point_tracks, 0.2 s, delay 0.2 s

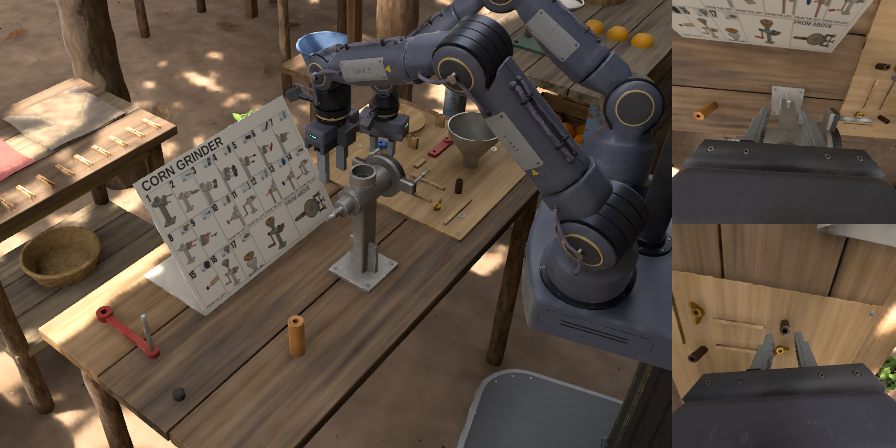R 110 -158 1700, 1 77 64, -91 -26 32, 29. L -6 -107 1399, 1 77 64, 62 -51 60, 43. Base. Camera 1856, -1 -77 -64
0: (382.8, 113.8, 1.623)
1: (390.7, 159.5, 1.692)
2: (371.5, 154.9, 1.708)
10: (331.4, 116.5, 1.322)
11: (341.8, 161.6, 1.418)
12: (321.8, 176.5, 1.380)
base: (0.000, 0.000, 0.000)

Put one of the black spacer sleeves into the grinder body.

0: (382.0, 121.5, 1.638)
1: (389.9, 166.6, 1.706)
2: (370.8, 161.9, 1.722)
10: (331.2, 116.6, 1.322)
11: (341.6, 161.8, 1.418)
12: (321.7, 176.6, 1.380)
